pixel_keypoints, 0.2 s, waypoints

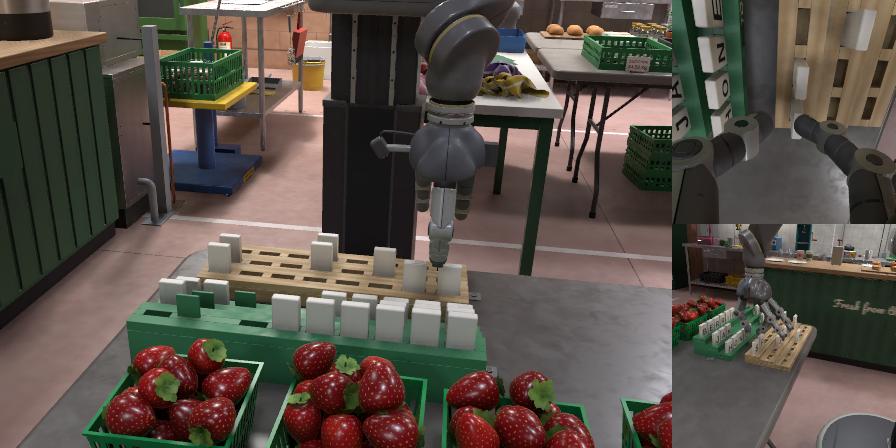R 146 29 938, -2 92 38, 17 -37 91, 18, tips 0 -22 176, 30 124 157, 0 19 178, -30 118 163. Base. Camera 500, 2 -92 -38

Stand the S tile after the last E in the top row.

R620411515612540513612522517t500500500i500501499m500500500r500507494 B500500500
